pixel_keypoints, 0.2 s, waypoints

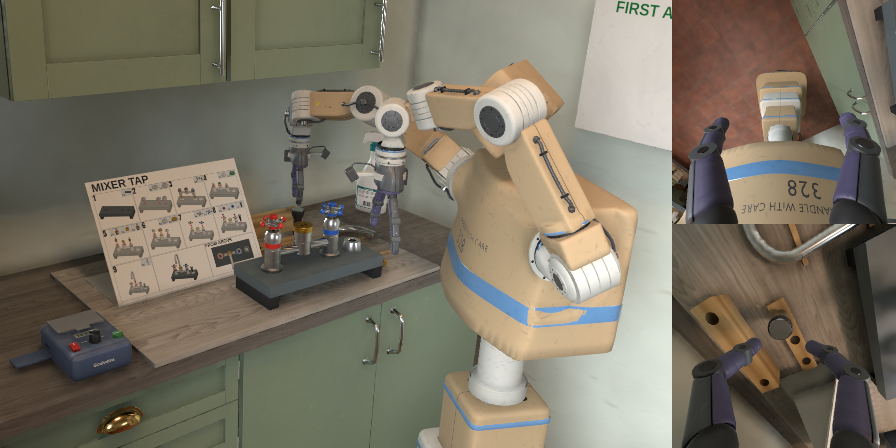R -111 -79 2181, -7 93 35, 20 35 -91, 51, tips 0 -35 146, 0 33 146. L 96 19 1537, -5 93 35, -22 -36 91, 126, tips 0 75 146, 0 -74 147. Base. Camera 864, 6 -93 -35

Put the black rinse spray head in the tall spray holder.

R463398503460452505464465502t500500500i500500500 L552427500 B500500500
